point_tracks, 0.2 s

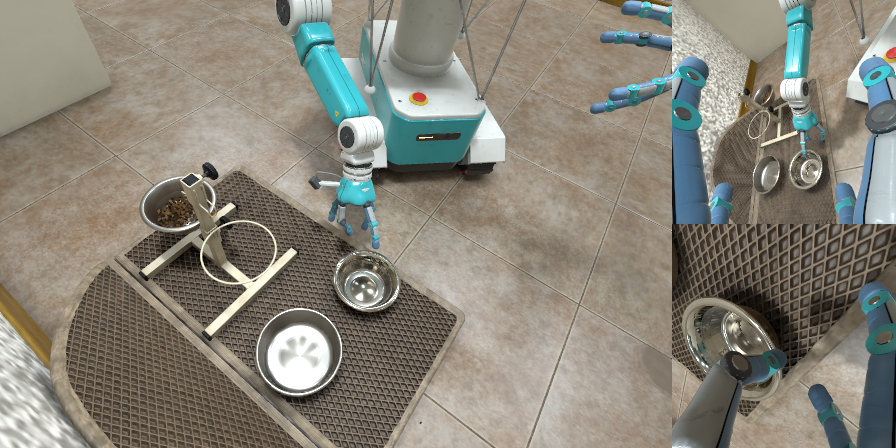R 37 13 803, -5 88 48, 76 -28 59, 31, tips 0 -7 123, 72 0 123, 0 37 124, -72 0 123. L 389 -225 503, -91 -10 40, 32 -78 54, 126, tips 0 73 123, 73 0 123, 0 -73 123, -73 0 123. Camera 753, 7 -58 -81
0: (355.8, 178.7, 0.745)
1: (343.0, 232.1, 0.788)
2: (359.7, 225.6, 0.818)
3: (0.000, -0.007, 0.123)
4: (0.072, 0.000, 0.123)
5: (0.000, 0.037, 0.124)
6: (-0.072, 0.000, 0.123)
10: (728.3, 54.8, 0.454)
11: (608.0, 36.3, 0.542)
12: (618.0, 93.2, 0.463)
13: (0.000, 0.073, 0.123)
14: (0.073, 0.000, 0.123)
15: (0.000, -0.073, 0.123)
16: (-0.073, 0.000, 0.123)

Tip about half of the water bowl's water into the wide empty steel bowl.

0: (367.2, 183.2, 0.733)
1: (354.7, 240.1, 0.759)
2: (364.6, 232.5, 0.801)
10: (728.2, 54.8, 0.455)
11: (607.9, 36.4, 0.542)
12: (617.9, 93.2, 0.464)
